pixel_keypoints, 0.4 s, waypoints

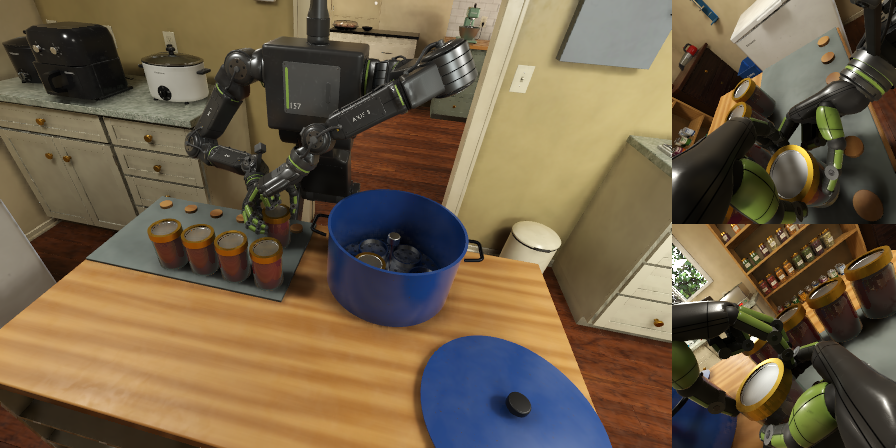R -160 -7 859, 73 63 -27, -62 45 -64, 61, tips 15 8 124, 23 84 125, 6 84 125, -11 43 56, -22 42 51. L -152 -33 834, -5 81 59, 99 -6 16, 64, tips 15 -7 124, 24 -87 125, 6 -86 125, -10 -43 56, -22 -42 51. Base. Camera 596, 5 -80 -60

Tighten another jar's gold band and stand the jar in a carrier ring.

R403457486446485495429505502t501532495i499483498m499486497r500500500l500500500 L436417503452484488427477518t502465494i499516499m500514498r500500500l500500500 B500500500
